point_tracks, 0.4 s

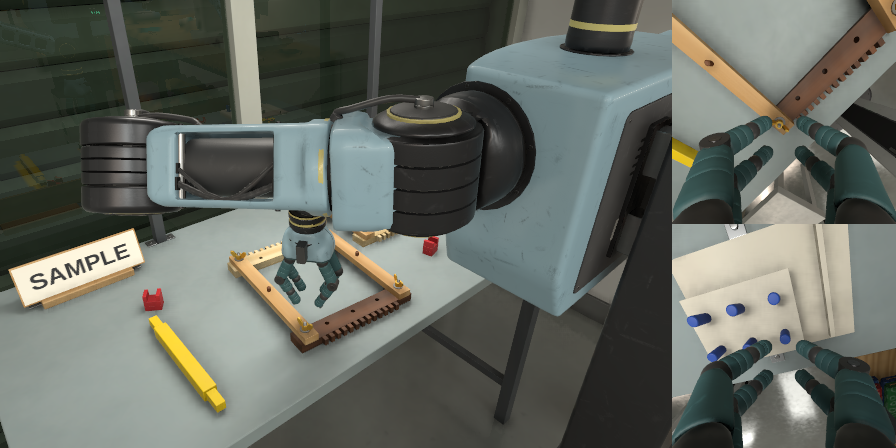R 462 -46 1212, -1 86 51, 90 -22 38, 24, tips 19 -20 131, 19 20 131, -19 20 132, -19 -20 131. L -45 117 856, 0 86 51, 98 10 -17, 24, tips 19 20 131, 19 -20 131, -19 -20 131, -19 20 131. Base. Camera 641, 1 -86 -50
0: (534.8, 158.7, 1.151)
1: (517.4, 206.1, 1.203)
2: (530.9, 202.5, 1.220)
3: (0.019, -0.020, 0.131)
4: (0.019, 0.020, 0.131)
5: (-0.019, 0.020, 0.132)
6: (-0.019, -0.020, 0.131)
10: (307.1, 231.4, 0.796)
11: (321.5, 292.4, 0.852)
12: (296.6, 289.2, 0.860)
13: (0.019, 0.020, 0.131)
14: (0.019, -0.020, 0.131)
15: (-0.019, -0.020, 0.131)
16: (-0.019, 0.020, 0.131)
base: (0.000, 0.000, 0.000)

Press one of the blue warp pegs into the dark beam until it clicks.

0: (534.3, 164.1, 1.158)
1: (517.4, 211.1, 1.209)
2: (530.9, 207.5, 1.226)
4: (0.019, 0.020, 0.130)
10: (307.0, 231.4, 0.796)
11: (321.5, 292.4, 0.852)
12: (296.6, 289.1, 0.860)
